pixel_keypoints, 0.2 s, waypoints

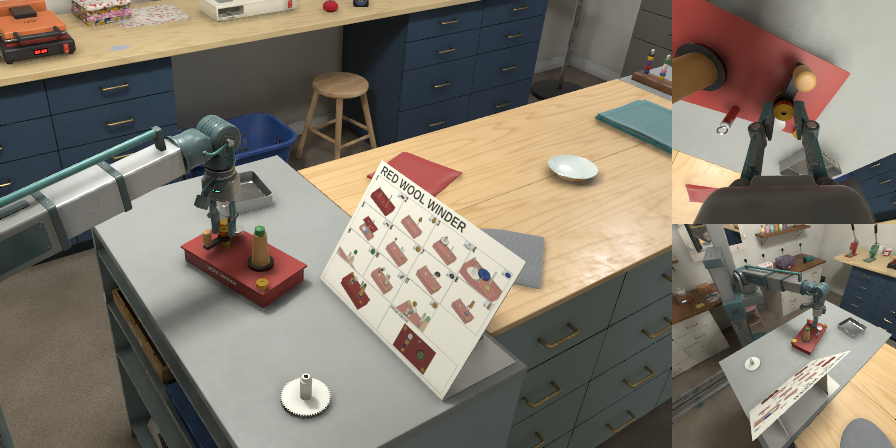R -251 7 1569, -3 83 56, -97 -17 19, 25. Base. Camera 986, 4 -83 -56

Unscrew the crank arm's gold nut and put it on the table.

R385434500395502506380505494 B500500500
